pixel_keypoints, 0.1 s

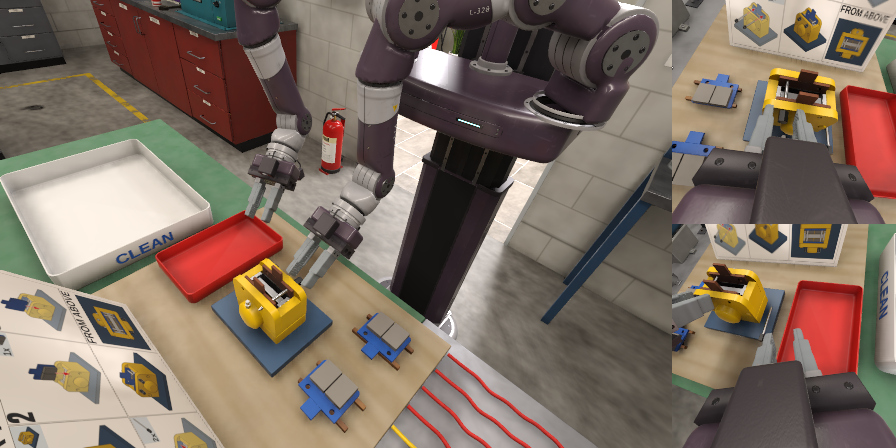R -165 -21 723, -32 93 -15, -93 -28 23, 28. L -62 93 615, -60 80 -9, -72 -49 49, 30. Base. Camera 602, 7 -75 -66

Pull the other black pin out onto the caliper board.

R442408500432488500413479500 L503498498455564499473588499 B500500500
